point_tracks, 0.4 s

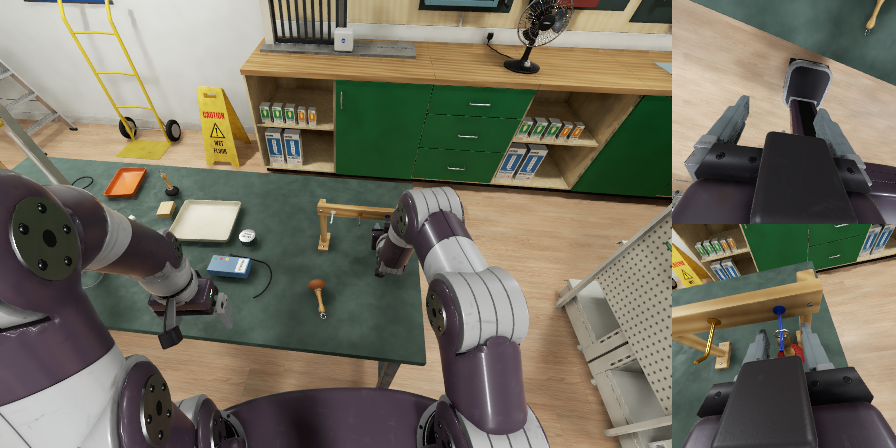R 156 15 953, 9 -32 94, 99 8 -7, 46. L -265 192 609, 0 66 75, 100 -3 3, 94. Base. Camera 900, 0 -66 -75
0: (387.9, 242.5, 0.840)
1: (374.5, 227.0, 0.956)
2: (395.9, 228.7, 0.951)
10: (178.8, 289.5, 0.519)
11: (230.6, 318.5, 0.610)
12: (172.6, 320.6, 0.607)
base: (0.000, 0.000, 0.000)

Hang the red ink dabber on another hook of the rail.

0: (387.9, 241.7, 0.841)
1: (374.4, 226.3, 0.957)
2: (395.8, 228.0, 0.952)
